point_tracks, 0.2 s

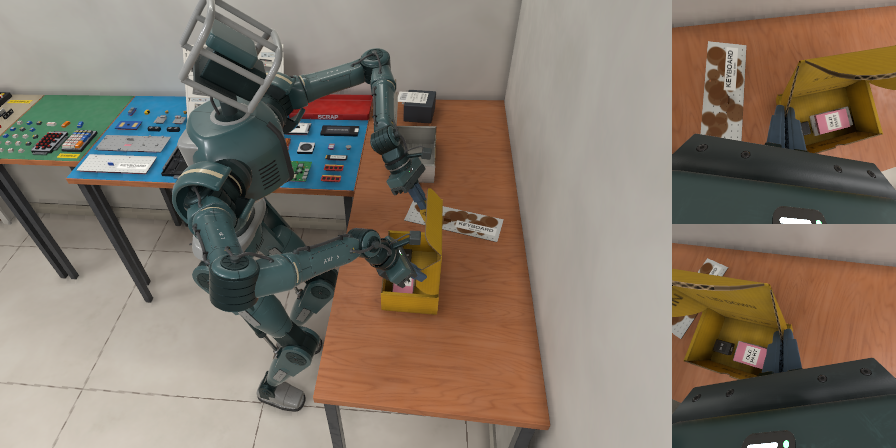R 200 121 1182, 69 39 62, 27 65 -71, 2. L 238 -55 1355, 54 78 33, -55 62 -57, 2. Base. Camera 1099, -8 -71 -70
0: (387.6, 256.5, 1.108)
1: (417.0, 270.5, 1.190)
2: (420.7, 277.2, 1.174)
10: (400.7, 167.1, 1.315)
11: (420.5, 205.3, 1.349)
12: (424.1, 200.5, 1.361)
base: (0.000, 0.000, 0.000)

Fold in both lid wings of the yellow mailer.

0: (383.6, 250.6, 1.126)
1: (416.0, 268.8, 1.197)
2: (418.0, 275.1, 1.182)
10: (396.8, 172.0, 1.307)
11: (419.3, 207.6, 1.347)
12: (421.4, 203.0, 1.360)
